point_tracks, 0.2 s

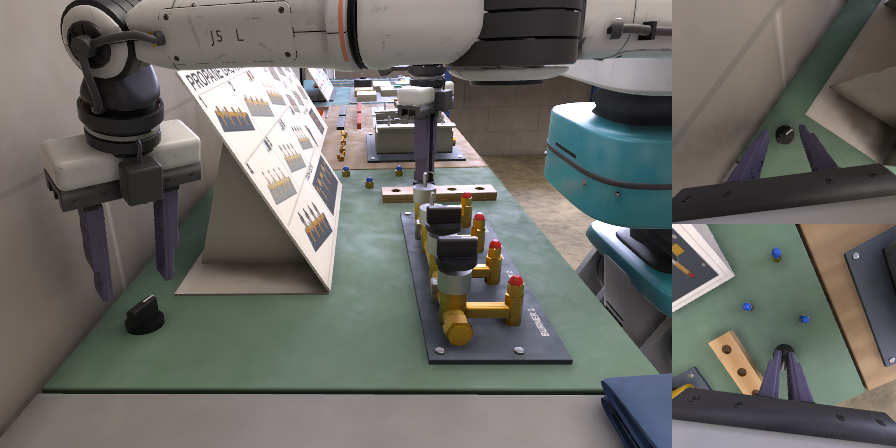R 172 -99 1014, 4 93 37, 62 -31 72, 11. L -217 56 566, -16 80 58, 77 -27 58, 55. Base. Camera 316, -3 -93 -37
0: (425.4, 109.3, 0.970)
1: (419.6, 173.7, 1.003)
2: (427.6, 169.8, 1.026)
10: (126.8, 180.5, 0.497)
11: (167.7, 263.7, 0.588)
12: (98.7, 286.4, 0.544)
base: (0.000, 0.000, 0.000)

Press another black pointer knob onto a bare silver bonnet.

0: (425.5, 105.4, 0.962)
1: (421.3, 169.7, 0.999)
2: (426.3, 167.2, 1.014)
10: (126.8, 180.2, 0.497)
11: (167.7, 263.4, 0.589)
12: (98.6, 286.0, 0.545)
